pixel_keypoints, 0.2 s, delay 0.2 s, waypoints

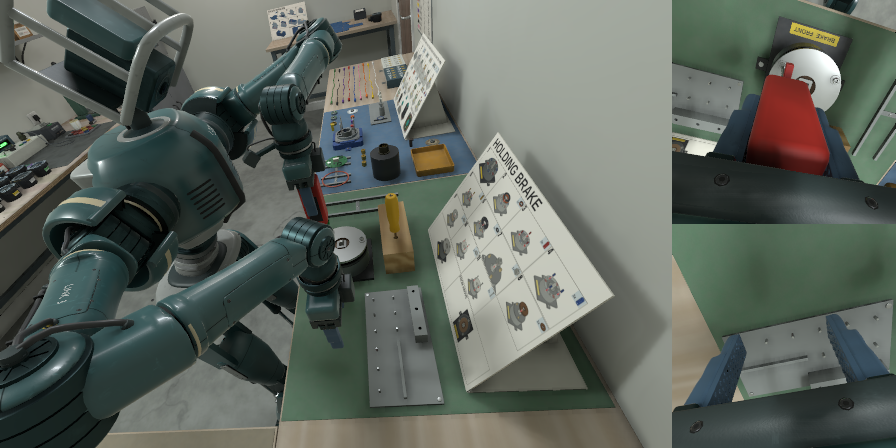R 2 177 597, 20 73 65, 3 -67 74, 70. L -49 -45 686, 19 74 64, -1 -65 76, 42. Base. Camera 637, -20 -74 -64

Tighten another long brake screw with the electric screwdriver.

R485582503500679500500614501 L460355552475421540474441553 B500500500
